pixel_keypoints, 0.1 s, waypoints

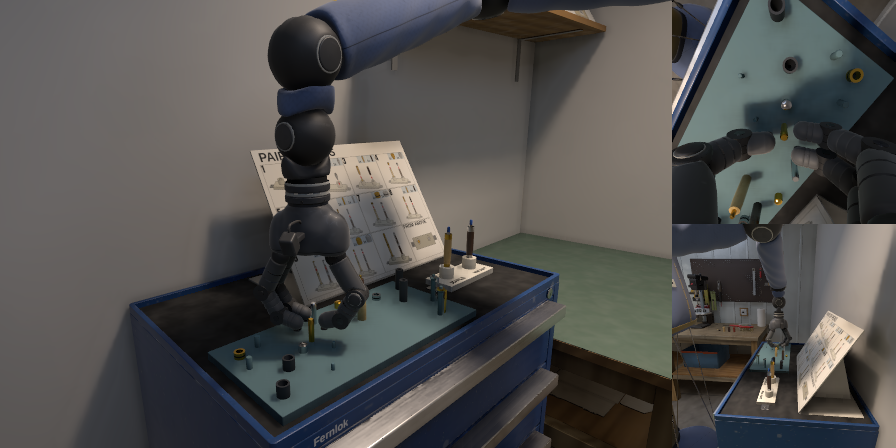R -33 143 604, 2 97 24, -95 -5 31, 18, tips 0 -21 159, 15 19 160, -15 19 160. Base. Camera 312, -2 -97 -23

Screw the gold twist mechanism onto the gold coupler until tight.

R474540504488662505466657502t500500500i500500500m500500500 B500500500
